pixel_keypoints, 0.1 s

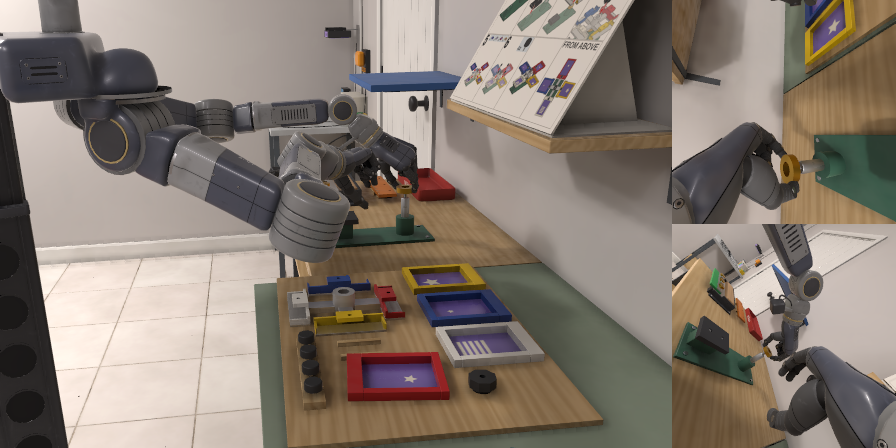R 63 -66 1350, 53 65 55, 22 -73 65, 49, tips 15 15 124, 23 79 125, 6 79 125, -10 40 66, -21 39 59. L 165 -88 1549, 33 67 66, -78 -20 60, 21, tips 15 -21 124, 15 -69 125, 7 -45 63, -10 -42 56, -22 -42 51. Base. Camera 517, -2 -95 -31

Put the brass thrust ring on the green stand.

R505390466531471473541429471t500499500i501501500m500501500r500500501l500500500 L555392499565446497573449503t500485497i502516496m500500500r500500500l500500500 B500500500
